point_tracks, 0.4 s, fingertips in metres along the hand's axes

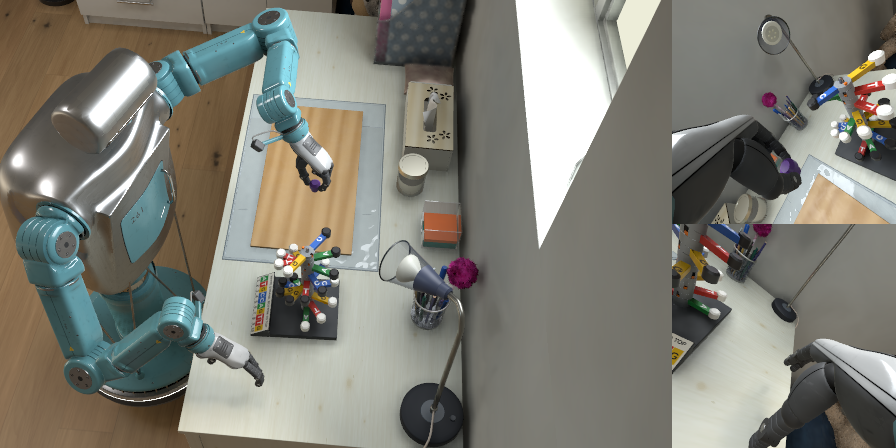R -223 321 1608, -3 57 82, 94 30 -17, 96, tips 15 -12 123, 21 106 124, 4 106 125. L -50 -93 1692, -4 57 82, -88 -40 24, 10, tips 16 -29 124, 16 -64 125, 6 -45 63. Base. Camera 1630, 3 -57 -82
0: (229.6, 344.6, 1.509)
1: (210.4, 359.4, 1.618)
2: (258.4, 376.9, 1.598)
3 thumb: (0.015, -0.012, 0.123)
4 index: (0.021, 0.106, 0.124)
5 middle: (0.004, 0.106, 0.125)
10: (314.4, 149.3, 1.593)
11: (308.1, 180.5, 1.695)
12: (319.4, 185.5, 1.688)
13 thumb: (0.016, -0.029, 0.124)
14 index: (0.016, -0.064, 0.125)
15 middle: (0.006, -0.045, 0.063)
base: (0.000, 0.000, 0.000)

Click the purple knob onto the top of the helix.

0: (229.4, 344.7, 1.510)
1: (210.3, 359.5, 1.618)
2: (258.3, 376.9, 1.598)
10: (310.9, 173.4, 1.507)
11: (306.5, 205.8, 1.608)
12: (314.4, 209.4, 1.603)
13 thumb: (0.018, -0.047, 0.119)
14 index: (0.018, -0.047, 0.119)
15 middle: (0.006, -0.044, 0.064)
